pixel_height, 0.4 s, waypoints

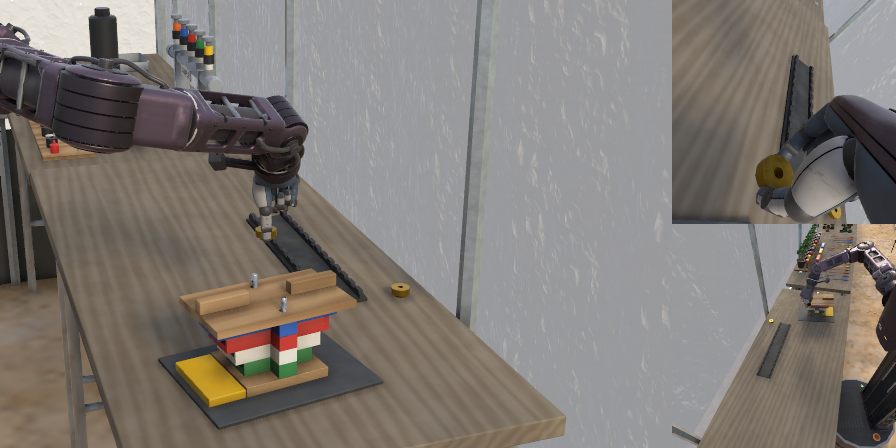R -88 520 1356, 0 100 0, -8 0 100, 13, tips 13 20 104, 12 55 105, 6 37 53, -8 34 48, -18 34 44. Base. Camera 676, 1 35 94, 100 -2 0

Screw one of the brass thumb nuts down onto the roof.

R274248162500520500487t501516495i502484495m500500500r499501499l500500500 B500500500
